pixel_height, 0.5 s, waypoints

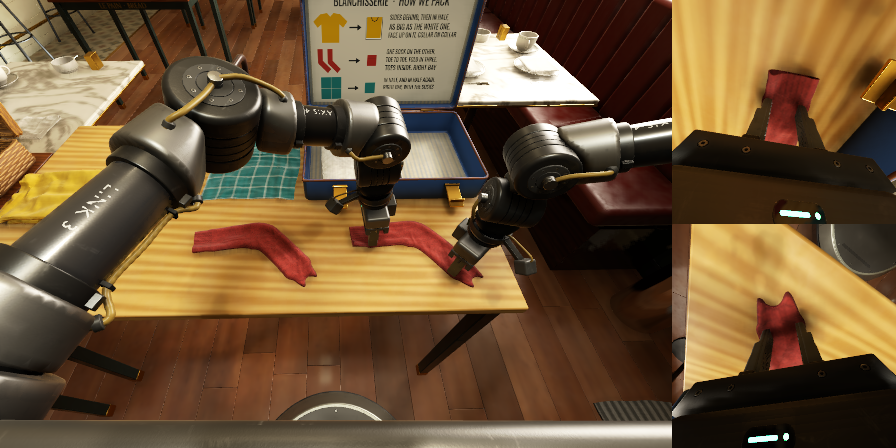R 267 544 313, -4 100 4, -74 0 -67, 33. L 83 544 396, 5 100 1, -8 0 100, 34. Base. Head 0 52. Camera 558, 0 79 62, 100 0 0

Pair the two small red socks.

R458264011500500500496 L370233011500500500496 B500500500
